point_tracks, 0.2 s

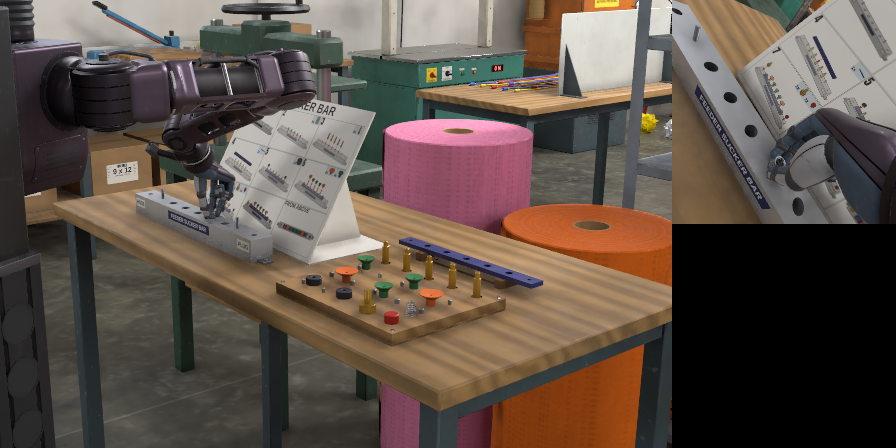R -244 -25 1912, -1 96 27, 50 -23 84, 8, tips 13 27 105, 20 47 105, 5 48 106, -8 35 50, -18 34 45. Base. Camera 550, 0 -96 -27
0: (208.6, 149.9, 1.879)
1: (206.1, 211.7, 1.900)
2: (214.7, 208.6, 1.924)
3: (0.013, 0.027, 0.105)
4: (0.020, 0.047, 0.105)
5: (0.005, 0.048, 0.106)
6: (-0.008, 0.035, 0.050)
7: (-0.018, 0.034, 0.045)
base: (0.000, 0.000, 0.000)

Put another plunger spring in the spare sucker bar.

0: (208.6, 150.0, 1.878)
1: (207.3, 211.4, 1.902)
2: (213.4, 209.2, 1.919)
3: (0.014, 0.034, 0.103)
4: (0.019, 0.044, 0.104)
5: (0.005, 0.044, 0.104)
7: (-0.018, 0.034, 0.044)
